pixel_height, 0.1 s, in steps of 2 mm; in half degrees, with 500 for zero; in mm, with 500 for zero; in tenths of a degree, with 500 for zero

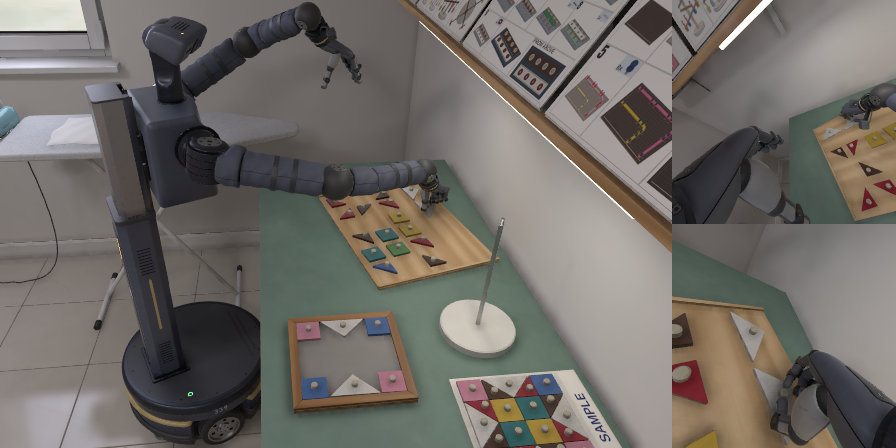R 325 904 1455, 3 100 3, 55 -4 83, 6, tips 18 32 106, 18 62 108, 6 44 74, -10 40 66, -21 40 59. L 29 522 1547, 0 100 0, -87 0 -49, 96, tips 15 12 123, 21 -106 124, 4 -106 125, -13 -107 122, -28 -104 102. Base. Camera 1740, 1 56 83, 100 -2 0

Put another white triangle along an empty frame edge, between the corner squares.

R428207417500500500497t500501500i500495500m500500500r500500500l500500500 L340081609
